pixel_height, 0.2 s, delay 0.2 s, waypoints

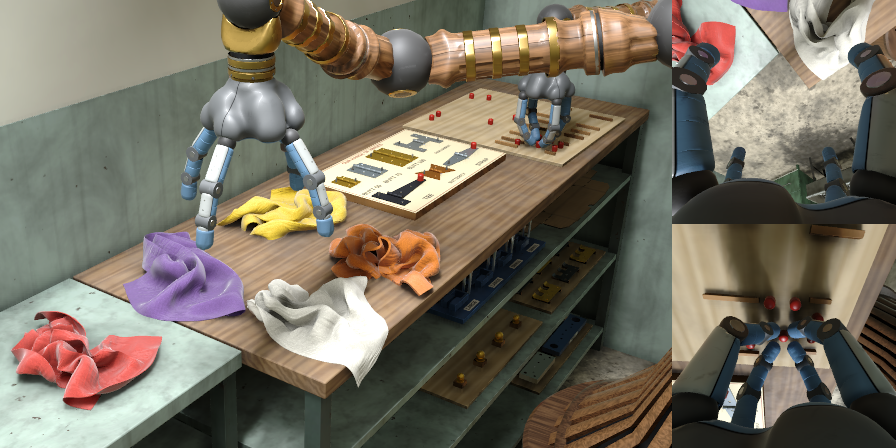R 516 712 2027, 0 100 0, 24 0 -97, 22, tips 0 -21 178, 21 0 179, 0 20 179, -21 0 179. L -99 487 1081, 0 100 0, 49 0 87, 195, tips 0 110 179, 110 0 179, 0 -110 179, -110 0 179. Base. Camera 746, 1 43 90, 100 -2 0

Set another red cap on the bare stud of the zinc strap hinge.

R539140027500500500501t500501501i498500500m500499500r502500500 L253205259500500500500 B500500500
